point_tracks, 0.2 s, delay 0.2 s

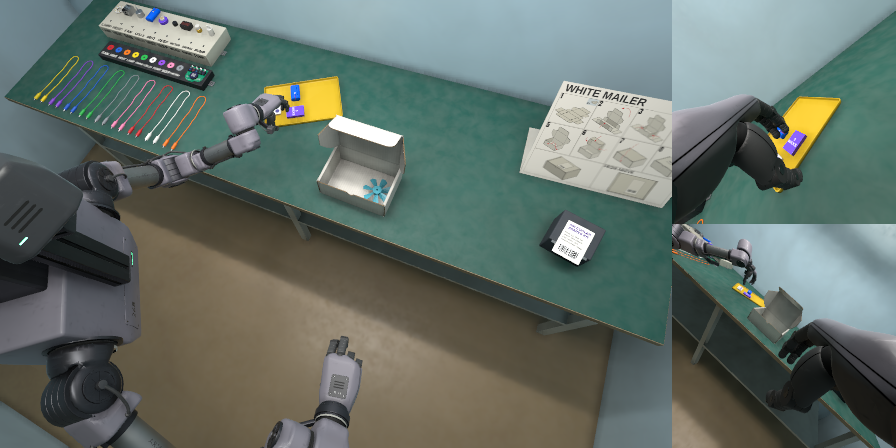R 6 305 806, 15 8 99, 12 -99 6, 51, tips 16 14 124, 23 79 125, 5 80 125, -11 40 66, -27 38 59. L -190 -362 1233, 19 17 97, -37 93 -9, 57, tips 15 -11 124, 24 -83 125, 5 -83 125, -11 -40 66, -27 -38 59. Base. Camera 1109, -10 -38 -92
0: (328.8, 378.0, 0.687)
1: (335.7, 375.5, 0.804)
2: (339.5, 343.4, 0.808)
3: (0.016, 0.014, 0.124)
4: (0.023, 0.079, 0.125)
5: (0.005, 0.080, 0.125)
6: (-0.011, 0.040, 0.066)
7: (-0.027, 0.038, 0.059)
10: (266.5, 99.5, 1.116)
11: (275.2, 127.2, 1.229)
12: (283.8, 106.9, 1.236)
13: (0.015, -0.011, 0.124)
14: (0.024, -0.083, 0.125)
15: (0.005, -0.083, 0.125)
16: (-0.011, -0.040, 0.066)
17: (-0.027, -0.038, 0.059)
base: (0.000, 0.000, 0.000)

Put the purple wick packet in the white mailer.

0: (329.0, 377.9, 0.688)
1: (335.8, 375.5, 0.804)
2: (339.7, 343.3, 0.808)
3: (0.016, 0.014, 0.125)
4: (0.024, 0.079, 0.125)
10: (266.3, 84.1, 1.147)
11: (275.6, 112.4, 1.259)
12: (277.8, 91.6, 1.270)
